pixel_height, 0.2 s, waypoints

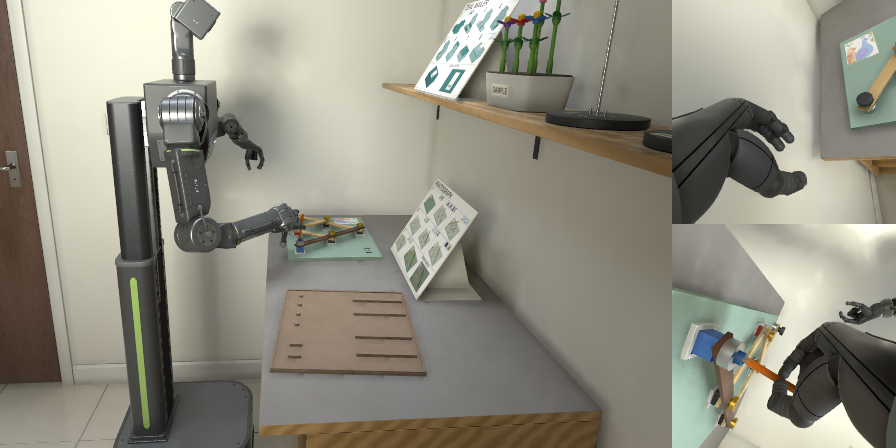R -99 550 1700, 69 40 61, -67 1 75, 0, tips 15 30 91, 16 44 92, 5 38 53, -8 36 47, -18 35 43. L -315 432 2097, 1 100 0, -78 1 -63, 32, tips 13 -17 105, 20 -61 106, 5 -61 106, -8 -34 55, -18 -33 50. Base. Camera 657, 1 30 95, 100 -3 0

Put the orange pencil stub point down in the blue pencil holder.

R299230093500500501500t501505498i501495497m500500500r500500500l501499501 L253166225500500500501t500501500i499500500m500500500r500500500l500500500 B500501500
